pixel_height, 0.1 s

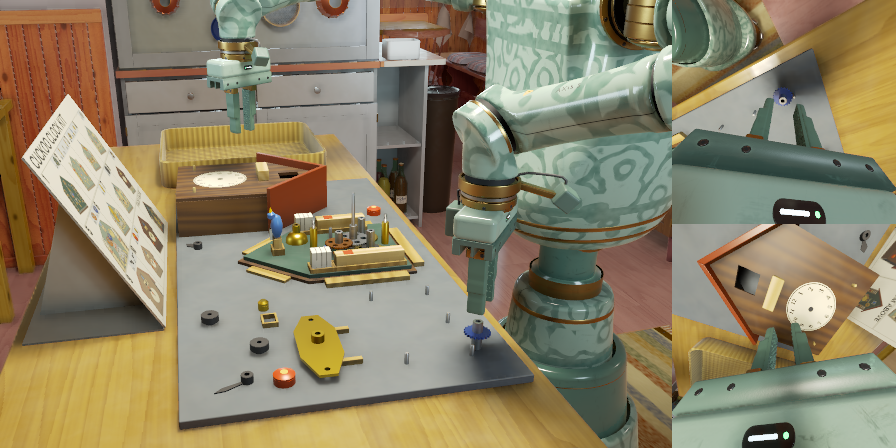R -173 301 1268, 0 100 0, -69 0 -73, 21. L 173 393 761, 0 100 -1, -45 0 -89, 29. Base. Camera 475, 0 36 93, 100 1 0

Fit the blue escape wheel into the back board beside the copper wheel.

R241124175 L479303071 B500500500
